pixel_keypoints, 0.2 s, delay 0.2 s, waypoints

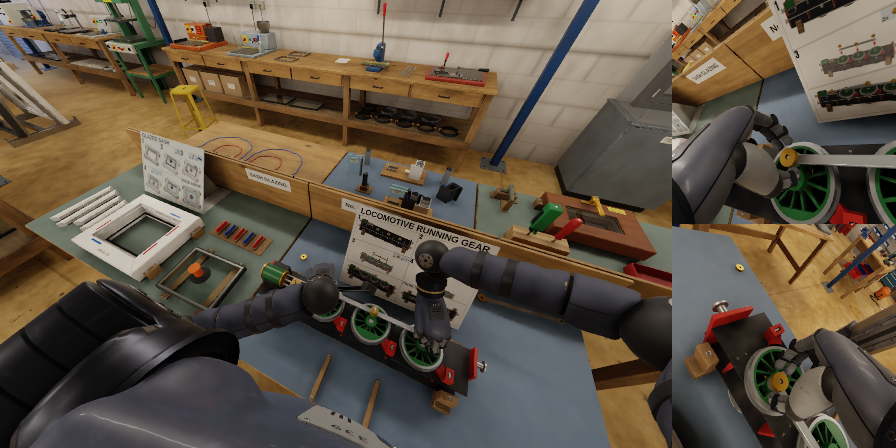R 234 278 572, 0 66 75, 6 75 -66, 30, tips 15 24 125, 24 69 126, 6 70 126, -10 41 66, -22 39 59. L -21 189 653, 0 67 75, 6 74 -66, 30, tips 15 -24 124, 23 -69 125, 6 -70 125, -10 -40 66, -22 -39 59. Base. Camera 771, 0 -67 -74

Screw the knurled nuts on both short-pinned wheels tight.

R607636500588652487591669515t501511498i500491499m500493499r500500500l501500499 L491563500492605505492587494t500497500i500505500m500506500r500500500l500500500 B500500499
